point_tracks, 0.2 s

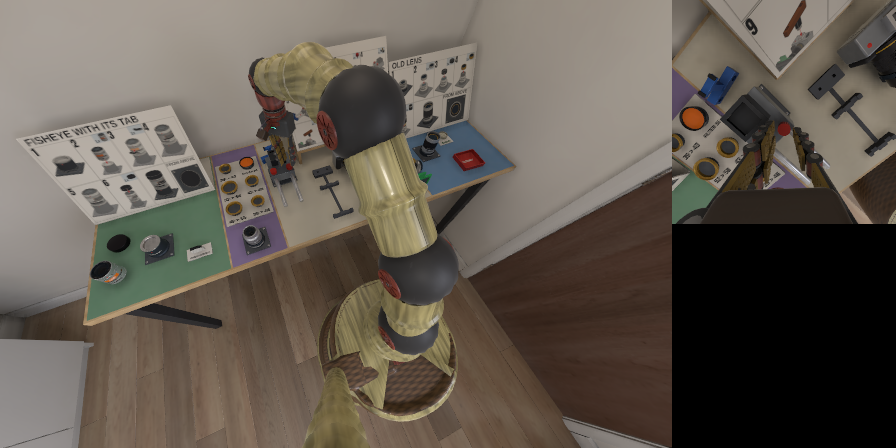R -176 -234 806, 0 48 88, 94 30 -16, 29. Base. Camera 713, 0 -49 -87
0: (278.9, 129.7, 0.701)
1: (280.0, 156.3, 0.810)
2: (292.3, 159.7, 0.802)
base: (0.000, 0.000, 0.000)

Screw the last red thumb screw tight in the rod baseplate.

0: (278.8, 130.0, 0.701)
1: (279.2, 158.9, 0.805)
2: (292.9, 157.6, 0.808)
